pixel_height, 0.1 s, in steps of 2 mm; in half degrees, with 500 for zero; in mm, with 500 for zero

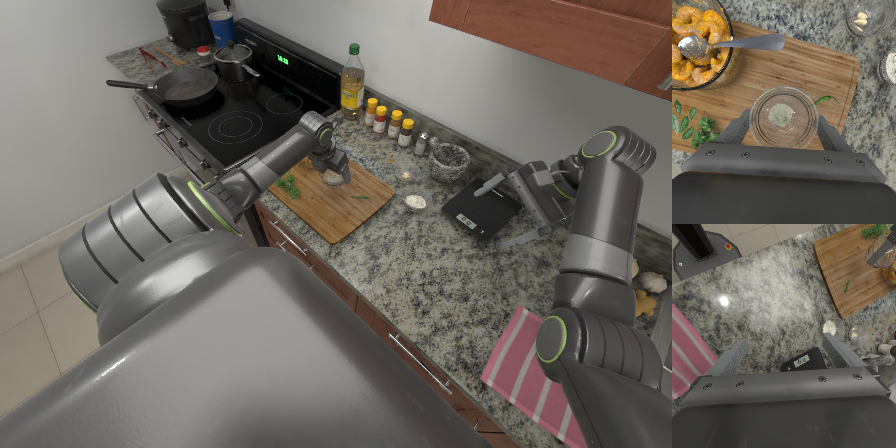R 334 472 357, -38 91 14, -35 -29 89, 110. L -8 604 622, 20 94 28, 82 0 -58, 90. Camera 1631, 0 81 58, 100 0 0

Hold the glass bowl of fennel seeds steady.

R495219575503513515500 L345176515500506500492
